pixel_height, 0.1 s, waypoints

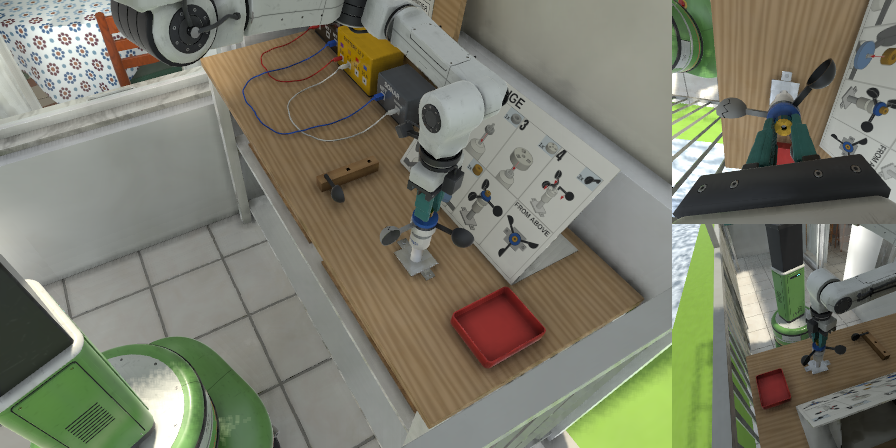R 176 675 595, 0 100 0, 68 0 73, 23. Base. Camera 842, 0 77 64, 100 0 0

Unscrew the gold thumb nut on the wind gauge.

R426206171500419501477 B500500500
